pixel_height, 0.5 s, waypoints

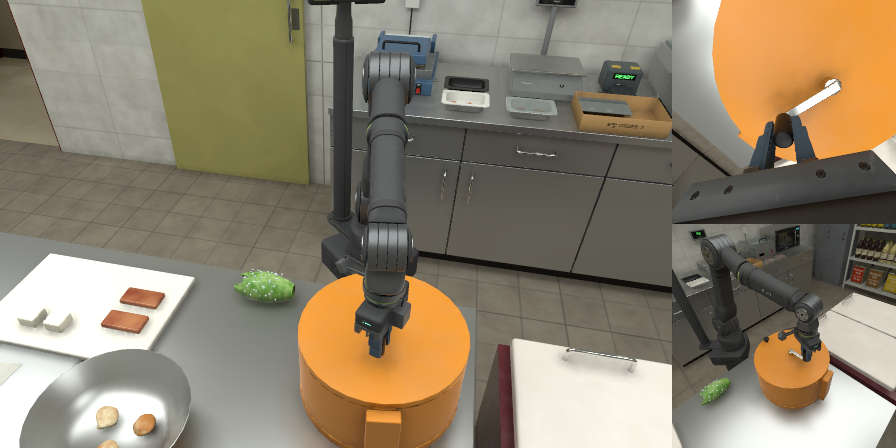R 78 725 606, 0 100 0, 51 0 86, 24. Camera 951, 0 60 80, 100 0 0

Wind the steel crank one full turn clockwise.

R350331223501584500498
